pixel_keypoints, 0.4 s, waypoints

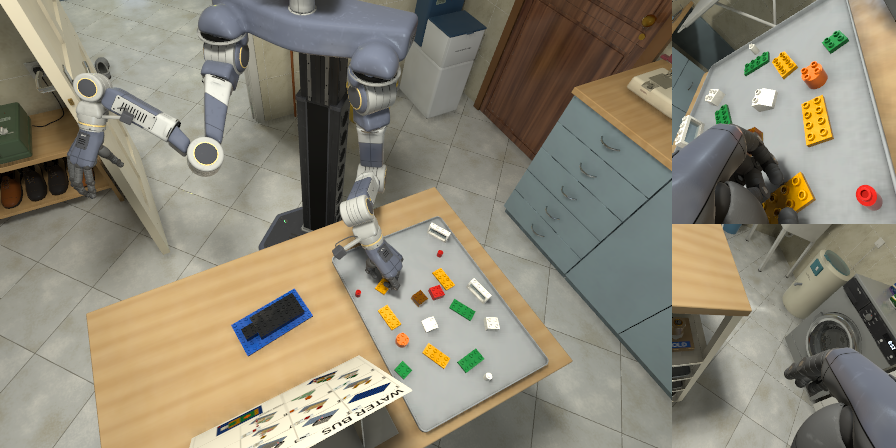R -623 -123 1041, -4 57 82, -36 76 -55, 96, tips 15 -12 123, 21 106 124, 4 106 125, -13 107 122, -28 104 102. L 122 158 1062, -3 58 81, -77 -53 35, 12, tips 17 -28 106, 17 -66 108, 6 -43 74, -10 -41 66, -22 -39 60. Base. Camera 1845, 4 -57 -82

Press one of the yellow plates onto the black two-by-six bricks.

R248382500 L555555522543580521555593519t500500500i500500500m500500500r500500500l501500500 B500500500
